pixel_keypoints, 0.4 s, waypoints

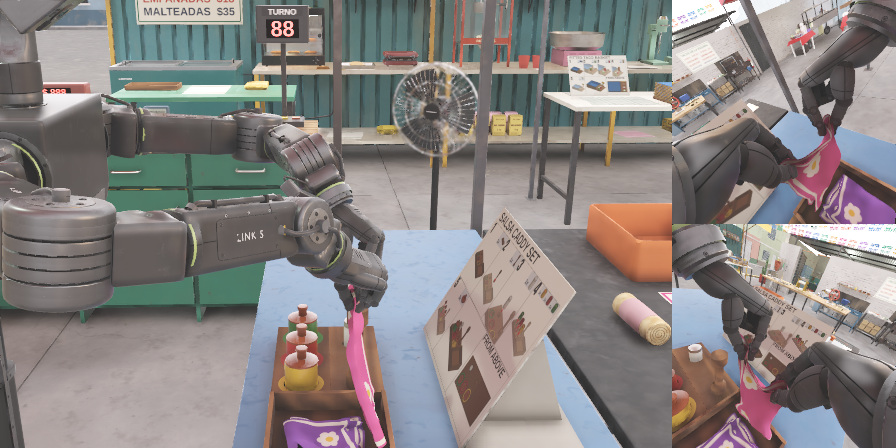R 27 109 1013, -7 76 65, 93 -19 32, 0, tips 13 31 105, 20 41 105, 5 41 106, -8 36 47, -18 35 43. L 32 85 1084, -7 100 3, -93 -7 37, 0, tips 13 -32 105, 20 -42 105, 4 -39 106, -9 -36 47, -19 -35 43. Base. Camera 670, 0 -95 -31

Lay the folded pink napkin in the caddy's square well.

R491577513479670511492665512t500509498i499496499m499495498r500499502l501499502 L493515512482632511494635512t500485494i498507497m500507496r500500500l500500500 B500500500
